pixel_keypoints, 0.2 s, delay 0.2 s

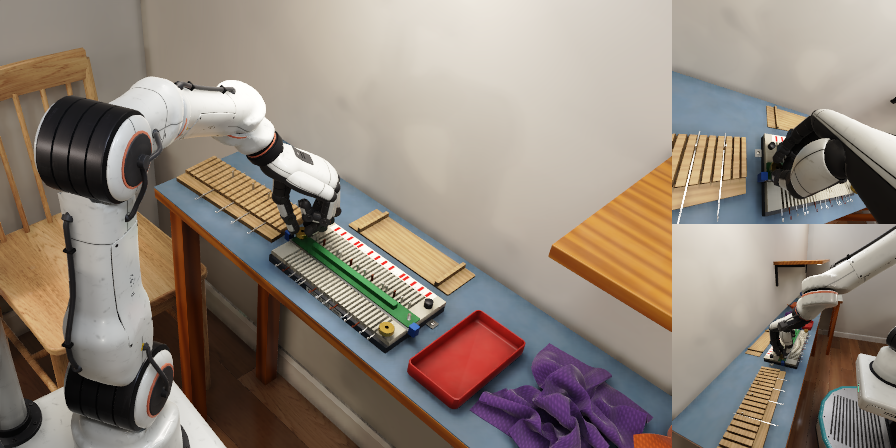R -62 0 1392, -9 79 61, 96 -9 25, 7, tips 22 51 177, 34 81 178, 9 78 176, -14 57 94, -30 56 84. Base. Camera 936, 8 -78 -62

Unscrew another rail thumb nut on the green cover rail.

R470416496458497496475494498t500501500i499500500m502515507r500500500l500500499 B500500500
